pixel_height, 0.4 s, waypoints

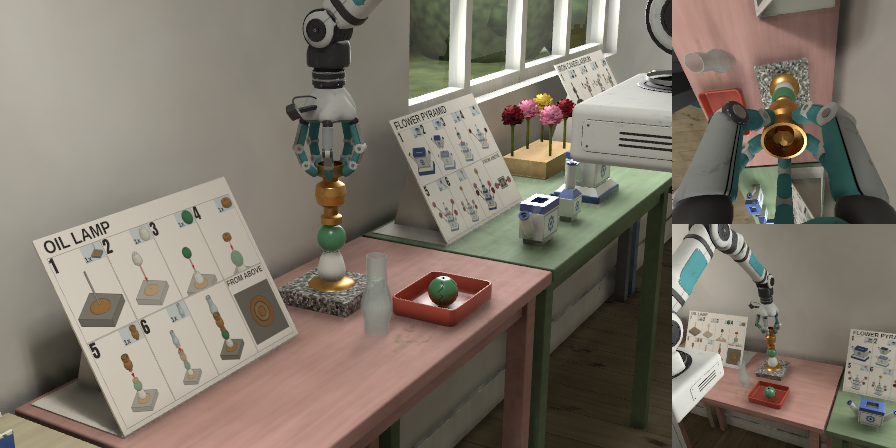R -15 432 1758, 0 100 0, 6 0 100, 44, tips 0 -30 146, 29 -10 146, 18 24 146, -17 25 146, -29 -9 146. Camera 687, 0 29 96, 100 1 0

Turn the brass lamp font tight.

R329167255500544500485t500523488i470514481m481475482r518473481l531509482
